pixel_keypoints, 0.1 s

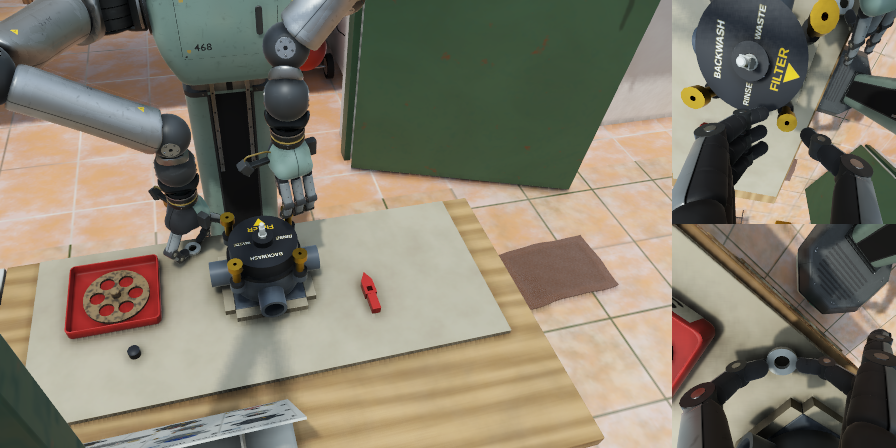R -305 52 1180, -5 68 73, 50 -62 60, 28, tips 0 -25 129, 23 95 136, 0 20 130, -23 96 134. L -91 -49 1066, -4 67 74, -45 -67 59, 38, tips 0 28 145, 23 -26 147, 0 -27 147, -23 -26 146. Base. Camera 930, 4 -68 -73

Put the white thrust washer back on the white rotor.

R347467487351533492361518485t500505498i500501499m500494498r500495503 L458388486448448485471474490t500501500i500499500m500500500r500498500
